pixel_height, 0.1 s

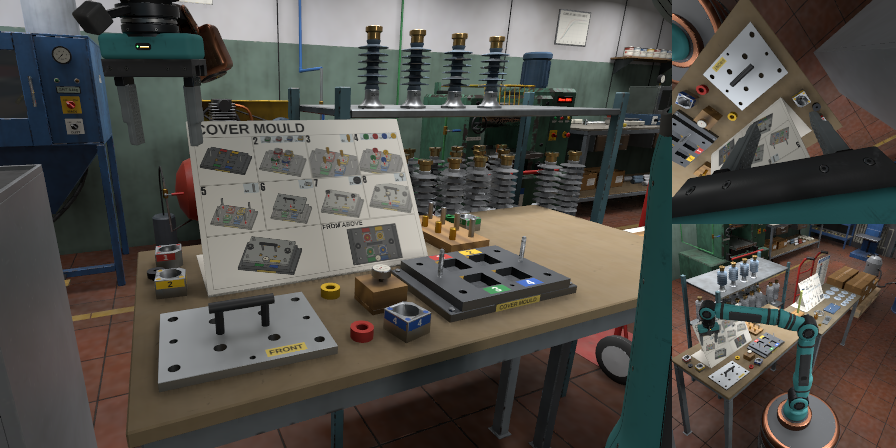R -222 55 557, 1 100 8, -100 0 7, 69. Base. Camera 315, 0 30 95, 100 -1 0

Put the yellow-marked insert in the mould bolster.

R163163218504535499494
